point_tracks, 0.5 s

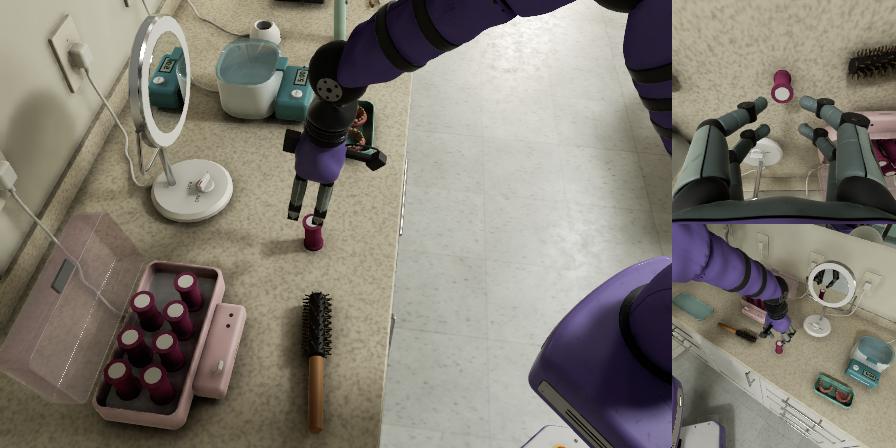R -41 -35 906, -18 59 79, -14 78 -61, 35, tips 18 -25 146, 18 25 147, -18 25 146, -18 -26 146. Camera 806, 1 -61 -79
0: (320.9, 147.0, 0.812)
1: (311.1, 187.3, 0.923)
2: (305.2, 214.0, 0.890)
3: (0.018, -0.025, 0.146)
4: (0.018, 0.025, 0.147)
5: (-0.018, 0.025, 0.146)
6: (-0.018, -0.026, 0.146)

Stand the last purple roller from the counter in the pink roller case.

0: (322.0, 148.2, 0.815)
1: (312.3, 188.2, 0.926)
2: (306.5, 214.8, 0.893)
4: (0.018, 0.025, 0.146)
